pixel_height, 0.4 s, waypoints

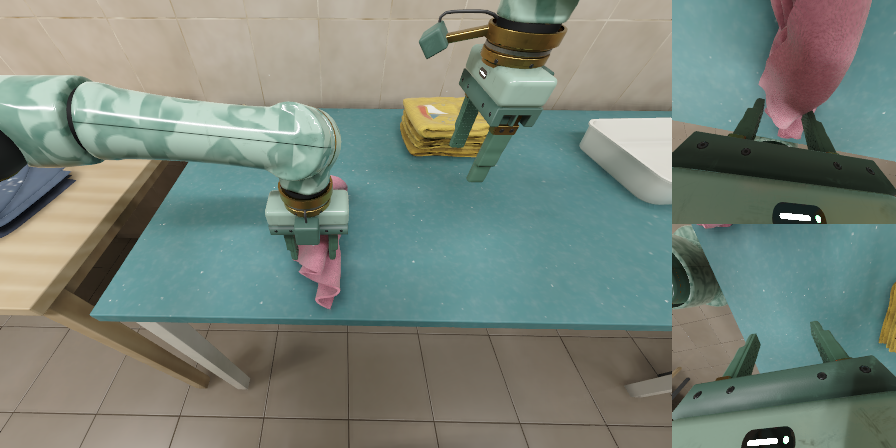R 186 215 318, -1 100 1, 0 -1 100, 71. L -38 367 260, 1 100 1, 100 -1 1, 53. Base. Head 0 49. Camera 420, 0 75 66, 100 0 0

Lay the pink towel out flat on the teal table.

R466154205 L313256034499500499500 B500500500 E500500
